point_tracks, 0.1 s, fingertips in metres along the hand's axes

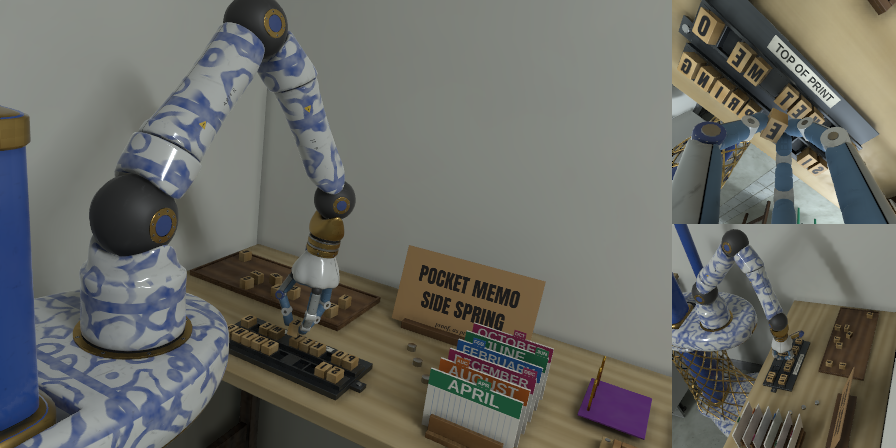R -63 189 1153, -24 93 28, 91 32 -26, 16, tips 0 -27 147, 9 4 146, -9 5 147. Base. Camera 611, 10 -95 -30
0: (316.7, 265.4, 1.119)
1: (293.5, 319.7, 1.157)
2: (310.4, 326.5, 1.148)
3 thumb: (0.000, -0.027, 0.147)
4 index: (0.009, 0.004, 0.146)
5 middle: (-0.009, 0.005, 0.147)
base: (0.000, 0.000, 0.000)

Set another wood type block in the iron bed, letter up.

0: (324.5, 278.8, 1.083)
1: (303.0, 335.5, 1.120)
2: (312.3, 340.4, 1.111)
3 thumb: (0.000, -0.019, 0.144)
4 index: (0.009, -0.001, 0.145)
5 middle: (-0.010, 0.002, 0.147)
